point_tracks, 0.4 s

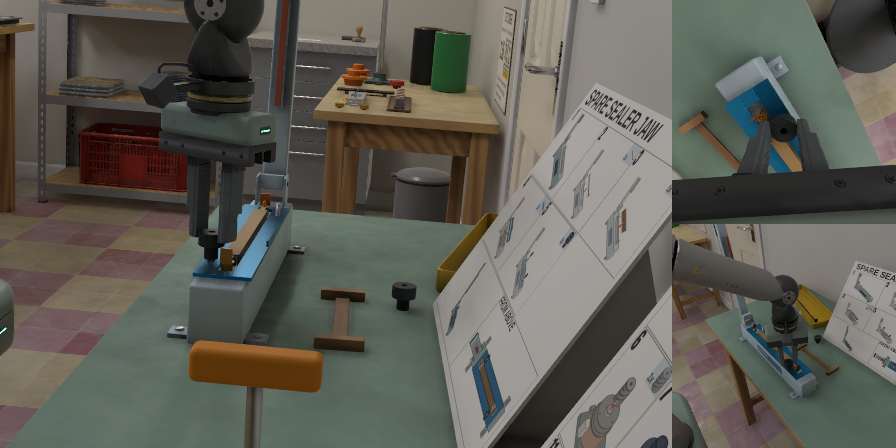R -124 3 1062, -8 97 23, -86 -18 48, 25. Base. Camera 360, 7 -97 -23
0: (218.0, 108.4, 1.034)
1: (230.3, 230.4, 1.051)
2: (194.3, 222.2, 1.073)
base: (0.000, 0.000, 0.000)

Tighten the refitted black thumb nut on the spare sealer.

0: (217.4, 108.1, 1.033)
1: (214.0, 228.8, 1.050)
2: (209.8, 224.1, 1.069)
